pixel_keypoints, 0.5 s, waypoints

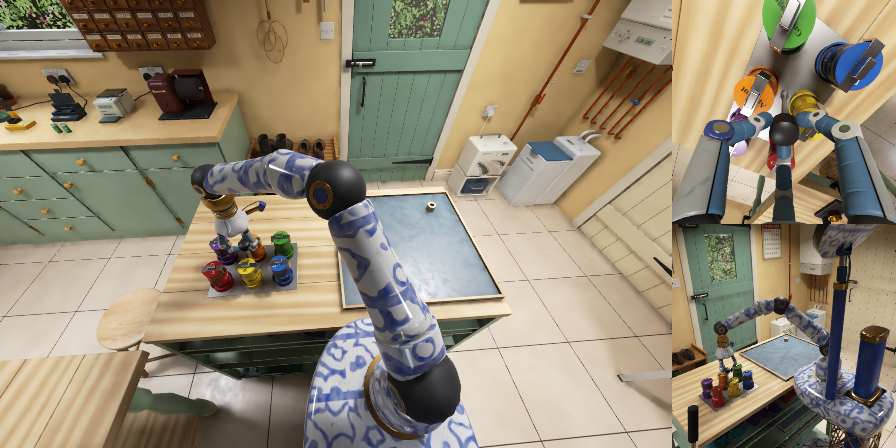R -282 63 725, 0 64 77, 9 77 -63, 31, tips 0 -23 147, 21 12 147, -21 12 147. Base. Head -4 50. Camera 743, 0 -64 -77

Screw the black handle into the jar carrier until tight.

R394491500408523492407535508t500520490i475485485m525486485 B500501500
